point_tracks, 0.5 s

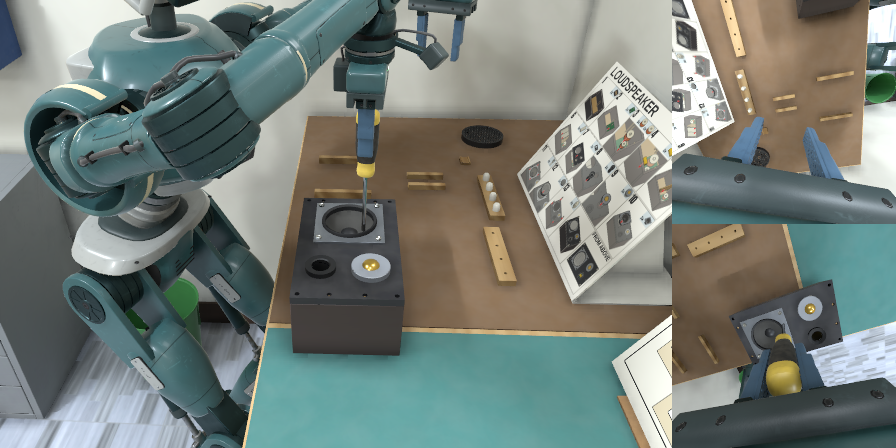R 43 -115 811, 0 82 58, -13 57 -81, 29. L 187 -316 1062, 1 83 56, -90 -24 36, 52. Base. Camera 656, 0 -82 -57
0: (368.6, 56.1, 0.742)
1: (367.3, 132.5, 0.831)
2: (364.1, 148.8, 0.791)
10: (443.6, -19.3, 0.995)
11: (418.5, 47.9, 1.075)
12: (456.4, 53.0, 1.049)
base: (0.000, 0.000, 0.000)

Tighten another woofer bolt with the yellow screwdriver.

0: (386.8, 57.0, 0.742)
1: (382.9, 138.0, 0.820)
2: (381.9, 144.6, 0.803)
10: (443.6, -19.2, 0.995)
11: (418.5, 48.0, 1.076)
12: (456.4, 53.1, 1.049)
